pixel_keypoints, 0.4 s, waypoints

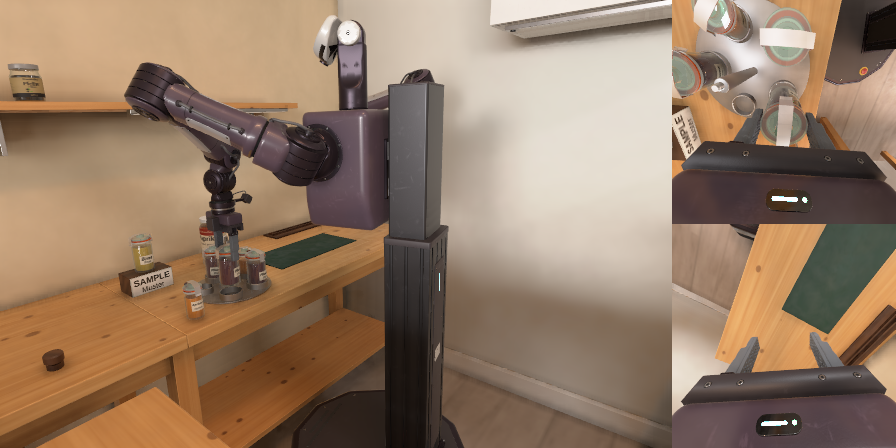R 68 -157 1639, 3 97 25, -99 0 13, 73. L -304 84 1158, 4 97 25, 74 14 -65, 59. Base. Camera 494, -3 -97 -25

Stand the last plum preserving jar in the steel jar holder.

R515394500 L387491505399556507385548502 B500500500
